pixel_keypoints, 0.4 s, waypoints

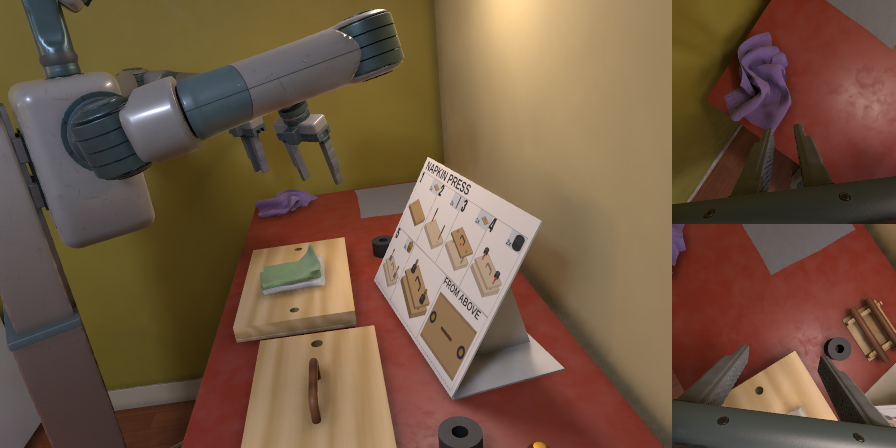R -37 -119 1305, 32 75 58, 79 13 -60, 95. L -229 -172 1605, 26 84 47, 71 17 -69, 28. Base. Camera 565, -14 -92 -36

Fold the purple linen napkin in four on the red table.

R462378489457422502501423519 L412372547431423551420422546 B500500500
